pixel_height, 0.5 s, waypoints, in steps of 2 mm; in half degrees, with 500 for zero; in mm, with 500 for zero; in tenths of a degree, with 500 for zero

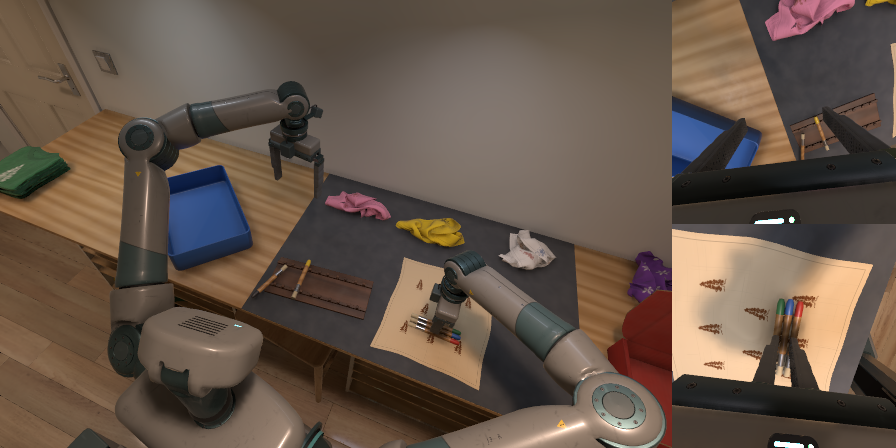R 301 892 449, 0 100 0, -39 0 -92, 18. L -87 693 781, 0 100 0, 85 0 -52, 128. Base. Camera 1820, 3 74 67, 100 -3 0

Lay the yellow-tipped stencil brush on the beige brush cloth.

R437319478500499500500 L297183564500500500500
